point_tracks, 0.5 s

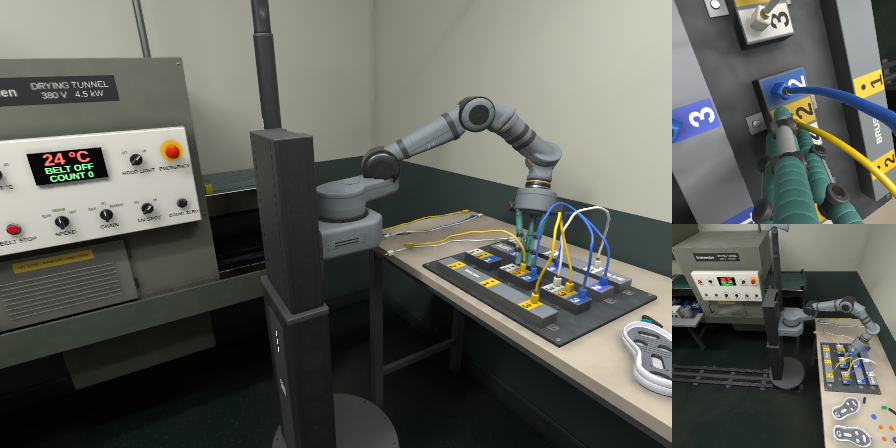R 524 103 1028, -20 98 -4, -52 -14 -84, 16. Base. Camera 1385, -5 -94 -34
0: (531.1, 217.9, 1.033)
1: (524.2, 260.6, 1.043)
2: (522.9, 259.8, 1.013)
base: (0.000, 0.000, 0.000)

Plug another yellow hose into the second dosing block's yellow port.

0: (531.3, 217.5, 1.032)
1: (524.8, 260.3, 1.049)
2: (523.0, 259.4, 1.006)
